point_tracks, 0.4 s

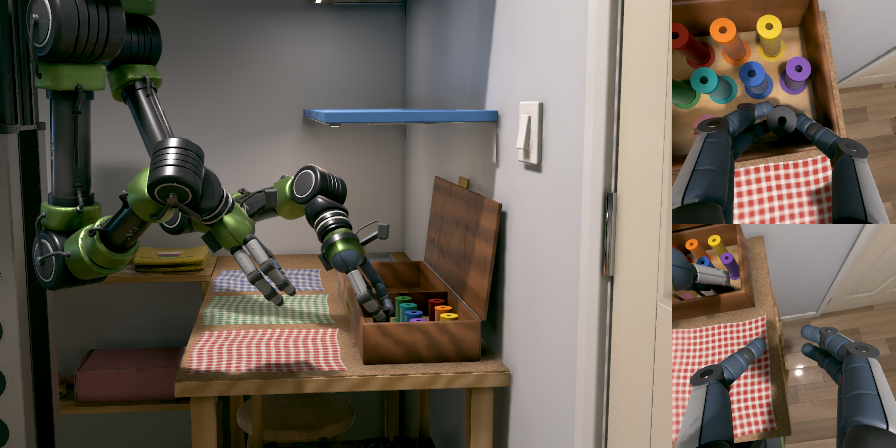R -80 93 1249, 62 78 11, 0 15 -99, 38, tips 0 -29 146, 12 27 146, -12 27 147. L 73 145 1395, 51 86 5, -15 14 -98, 21, tips 0 19 145, 12 -20 146, -12 -20 146. Base. Camera 410, -1 -99 -14
0: (229.7, 223.0, 1.236)
1: (282.4, 281.7, 1.278)
2: (279.8, 290.4, 1.221)
3: (0.000, -0.029, 0.146)
4: (0.012, 0.027, 0.146)
5: (-0.012, 0.027, 0.147)
10: (342.4, 248.1, 1.390)
11: (377.8, 313.7, 1.375)
12: (380.2, 307.6, 1.416)
13: (0.000, 0.019, 0.145)
14: (0.012, -0.020, 0.146)
15: (-0.012, -0.020, 0.146)
base: (0.000, 0.000, 0.000)

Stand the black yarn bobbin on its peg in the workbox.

10: (342.4, 248.0, 1.390)
11: (377.6, 314.1, 1.372)
12: (380.4, 307.1, 1.419)
13: (0.000, 0.023, 0.146)
14: (0.012, -0.024, 0.147)
15: (-0.012, -0.024, 0.146)
